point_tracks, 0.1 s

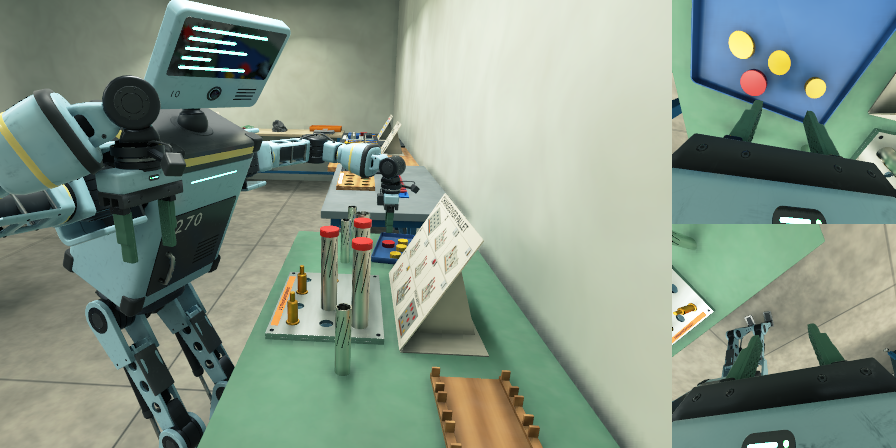R -279 33 647, -1 95 30, -40 27 -87, 65. L 183 8 1494, -2 95 30, -5 30 -95, 58. Base. Camera 542, 2 -96 -29
0: (139.1, 165.7, 0.611)
1: (170.2, 236.5, 0.684)
2: (126.2, 254.4, 0.610)
10: (389.9, 191.6, 1.458)
11: (388.5, 228.8, 1.456)
12: (387.1, 222.0, 1.531)
base: (0.000, 0.000, 0.000)

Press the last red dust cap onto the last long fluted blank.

0: (139.0, 165.8, 0.611)
1: (170.2, 236.6, 0.684)
2: (126.1, 254.5, 0.610)
10: (389.6, 195.2, 1.499)
11: (388.5, 231.3, 1.498)
12: (386.7, 224.6, 1.572)
